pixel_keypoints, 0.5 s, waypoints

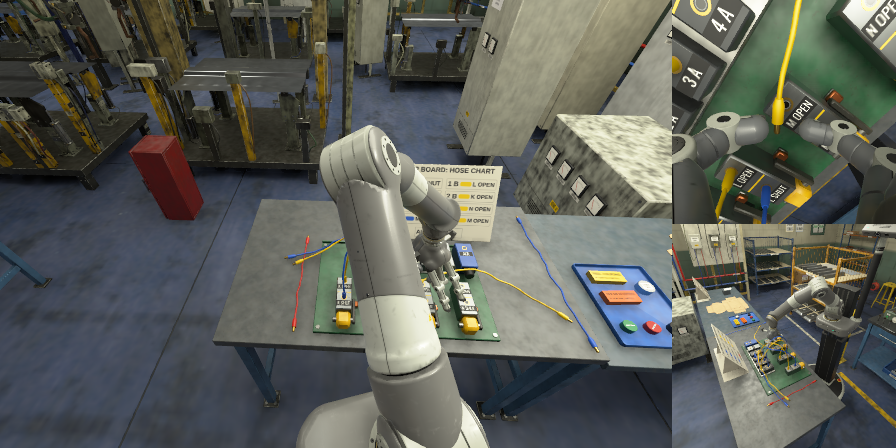R 285 169 957, 7 71 70, 52 58 -63, 26, tips 0 -26 158, 30 124 157, 0 24 160, -30 124 157. Base. Head -13 45. Camera 905, 0 -70 -71

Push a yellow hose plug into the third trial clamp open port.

R594543515579571512591588506t500500500i500500500m500500500r500500500 B500500500
